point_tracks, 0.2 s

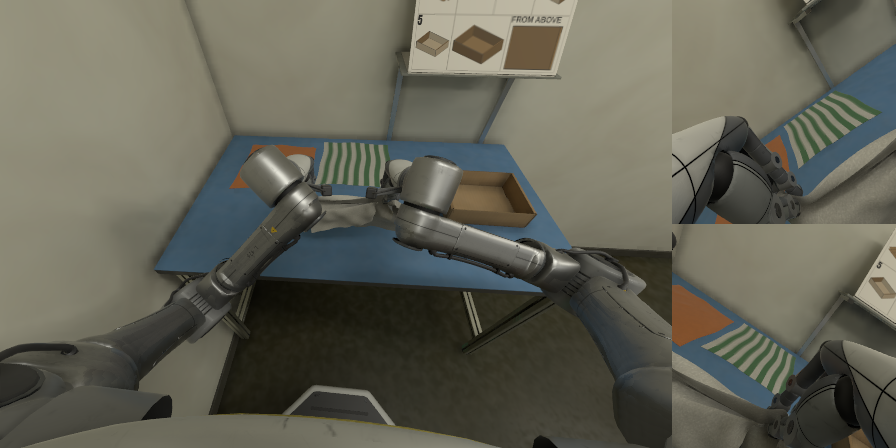R 125 -68 618, -6 45 89, 5 -89 45, 0, tips 17 43 134, 26 55 136, 2 54 135, -11 49 130. L -69 -81 628, 5 45 89, -8 89 -45, 0, tips 17 -40 133, 26 -52 135, 5 -49 134, -11 -51 132. Base. Head 5 50. Camera 1415, 0 -64 -77
0: (399.1, 163.7, 0.511)
1: (385.2, 199.0, 0.613)
2: (384.8, 192.2, 0.623)
3: (0.017, 0.043, 0.134)
4: (0.026, 0.055, 0.136)
5: (0.002, 0.054, 0.135)
6: (-0.011, 0.049, 0.130)
10: (299.3, 158.7, 0.521)
11: (307.3, 194.5, 0.623)
12: (308.3, 187.9, 0.632)
13: (0.017, -0.040, 0.133)
14: (0.026, -0.052, 0.135)
15: (0.005, -0.049, 0.134)
16: (-0.011, -0.051, 0.132)
base: (0.000, 0.000, 0.000)
head: (0.086, 0.871)

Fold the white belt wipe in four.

0: (399.2, 163.6, 0.511)
1: (385.3, 199.0, 0.613)
2: (384.9, 192.2, 0.622)
3: (0.023, 0.081, 0.114)
4: (0.018, 0.030, 0.123)
5: (0.006, 0.042, 0.129)
6: (-0.011, 0.051, 0.132)
10: (299.2, 158.6, 0.521)
11: (307.1, 194.4, 0.623)
12: (308.2, 187.9, 0.632)
13: (0.021, -0.075, 0.115)
14: (0.018, -0.030, 0.123)
15: (0.005, -0.039, 0.129)
16: (-0.011, -0.052, 0.132)
